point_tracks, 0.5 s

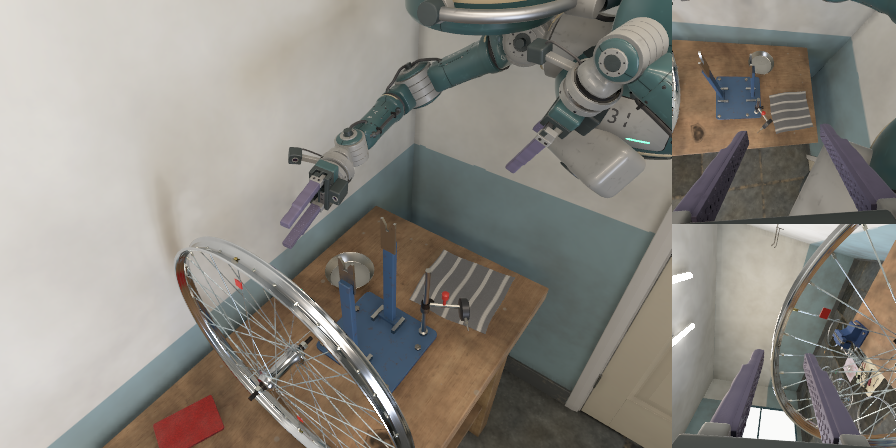R -76 11 791, -47 68 -56, -2 63 78, 44. L 304 -124 763, -13 32 94, 61 -72 33, 80. Camera 2002, -7 -73 -68
0: (323.5, 183.2, 0.858)
1: (287.3, 217.5, 0.766)
2: (289.4, 241.6, 0.816)
10: (572.3, 102.7, 0.651)
11: (541.8, 124.1, 0.780)
12: (511.7, 166.3, 0.746)

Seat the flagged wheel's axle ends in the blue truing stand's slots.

0: (323.3, 192.8, 0.853)
1: (275.0, 218.7, 0.765)
2: (281.2, 246.7, 0.809)
10: (572.2, 102.6, 0.651)
11: (541.8, 124.2, 0.780)
12: (511.7, 166.3, 0.746)
